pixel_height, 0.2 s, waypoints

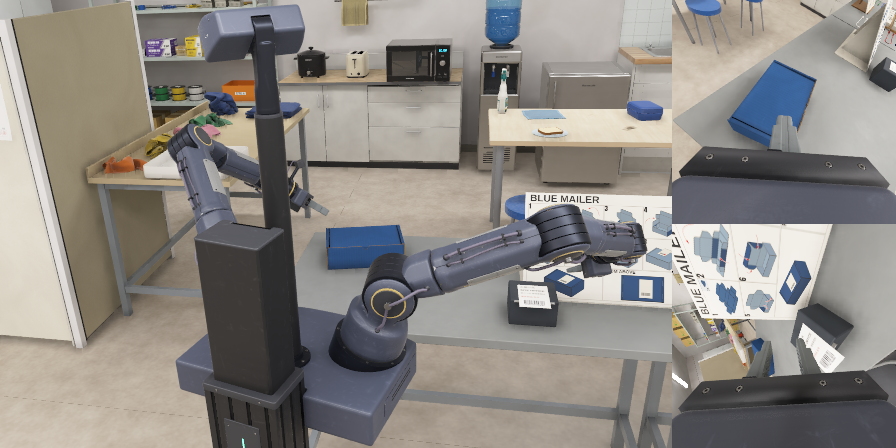R 552 728 1422, -23 59 78, 8 81 -59, 35. L -71 728 1829, 76 62 19, 35 -14 -93, 0. Base. Camera 912, -2 39 92, 100 5 0

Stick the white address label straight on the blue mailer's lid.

R563270168512504503500 L323210184 B500500500
